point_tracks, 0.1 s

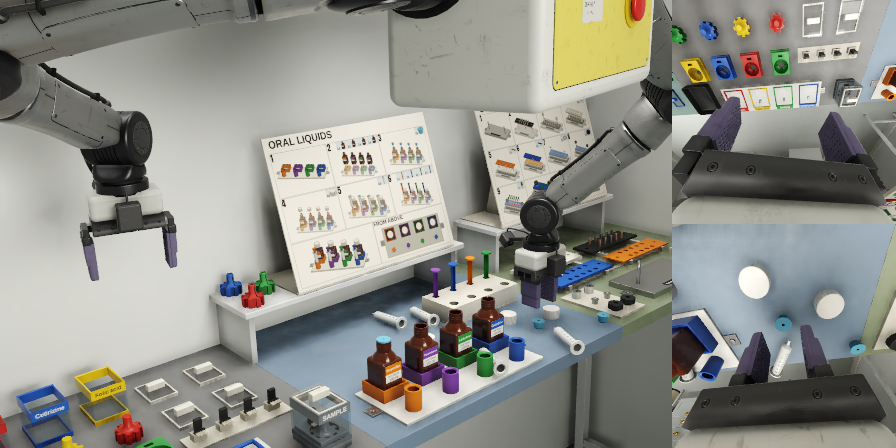R 399 143 1478, 5 96 28, 79 -21 58, 39. L -282 53 1042, 5 96 28, 93 -15 35, 94. Base. Camera 1486, -5 -96 -28
0: (540.0, 237.6, 1.444)
1: (528.5, 299.8, 1.461)
2: (547.6, 291.9, 1.495)
10: (120.5, 176.6, 1.008)
11: (172.8, 254.4, 1.061)
12: (88.9, 268.1, 1.022)
base: (0.000, 0.000, 0.000)

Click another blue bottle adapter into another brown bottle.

0: (540.2, 238.7, 1.444)
1: (528.6, 300.9, 1.460)
2: (547.7, 293.0, 1.494)
10: (120.4, 176.9, 1.008)
11: (172.8, 254.7, 1.061)
12: (88.8, 268.4, 1.022)
